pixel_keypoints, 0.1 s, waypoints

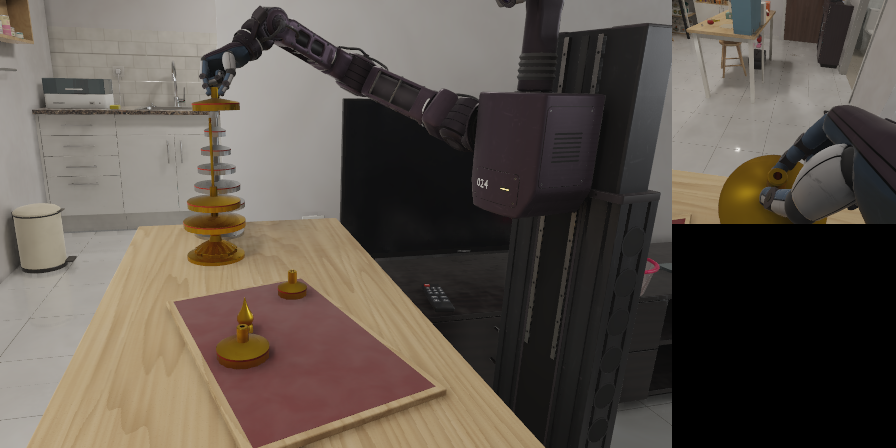R -237 -260 967, -1 94 -33, -100 -1 -1, 4, tips 13 27 104, 14 50 106, 5 38 53, -9 36 47, -18 35 43. Base. Camera 372, 2 -96 -27

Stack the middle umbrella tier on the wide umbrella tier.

R378230533378302535368302534t501509497i501490497m500500500r501499501l501499500 B500500500
